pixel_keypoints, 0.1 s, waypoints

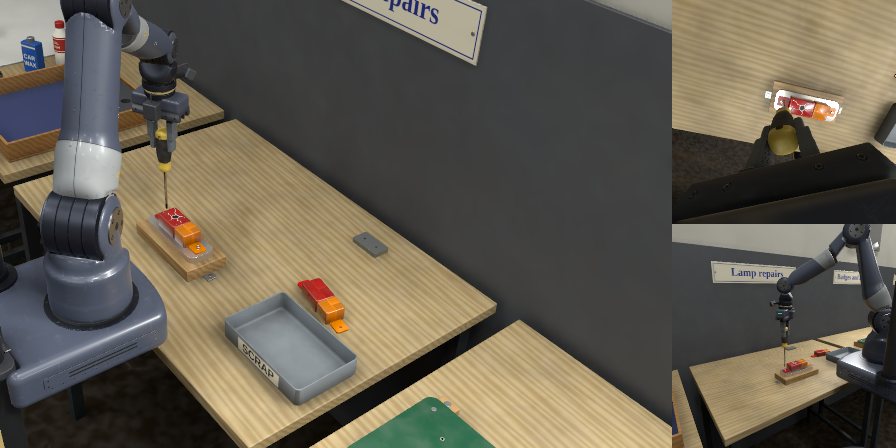R -372 -174 1763, -7 81 58, 94 25 -25, 31. Base. Camera 1136, 8 -82 -57

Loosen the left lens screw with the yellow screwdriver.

R351301523353367527368376523 B500500500
